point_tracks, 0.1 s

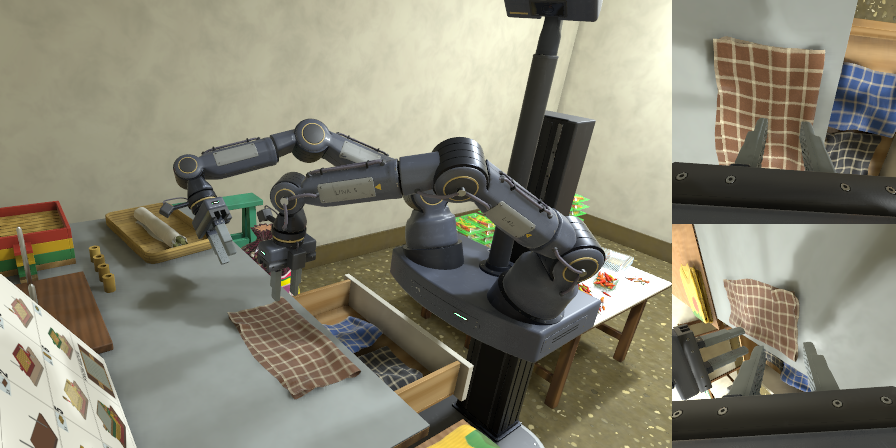R -248 69 1075, 46 86 -23, -48 45 75, 40. L -107 142 997, -10 91 41, 80 -18 57, 34. Base. Camera 1390, 7 -92 -39
0: (205.2, 208.3, 1.102)
1: (230.0, 247.9, 1.053)
2: (222.0, 258.5, 1.097)
10: (287.2, 239.8, 0.947)
11: (295.0, 287.2, 1.012)
12: (273.1, 293.8, 0.982)
base: (0.000, 0.000, 0.000)

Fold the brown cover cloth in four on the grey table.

0: (206.5, 207.5, 1.108)
1: (229.1, 247.1, 1.054)
2: (224.7, 256.9, 1.104)
10: (286.0, 238.6, 0.969)
11: (293.8, 285.3, 1.033)
12: (272.2, 291.6, 1.002)
